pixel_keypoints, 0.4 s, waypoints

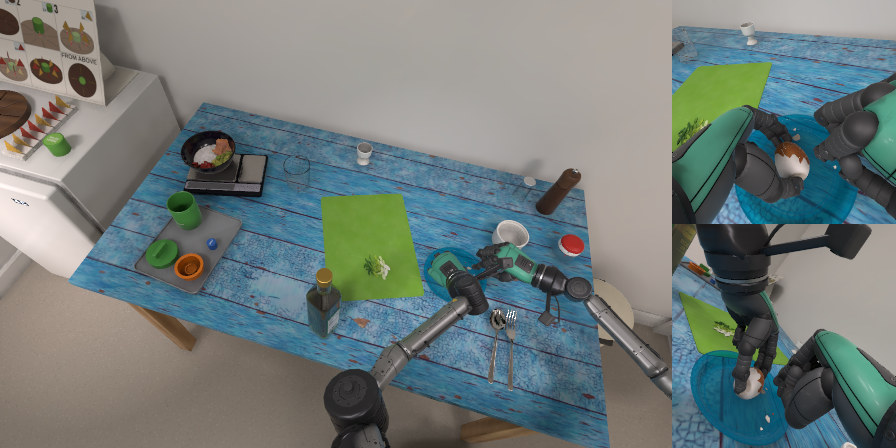R 362 108 956, -51 14 85, -63 -73 -26, 0, tips 21 44 80, 18 46 124, 6 44 74, -10 40 66, -22 38 60. L 314 127 989, 37 33 87, 49 72 -48, 46, tips 15 -13 124, 24 -73 126, 6 -74 125, -10 -40 59, -21 -40 53. Base. Camera 923, 3 -55 -84

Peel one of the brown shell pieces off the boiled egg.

R681557500640565500636557500t501501500i500502500m500500500r500500500l500500500 L599550521620583501615558498t501484498i499508499m500508498r499498498l500499498 B500500500
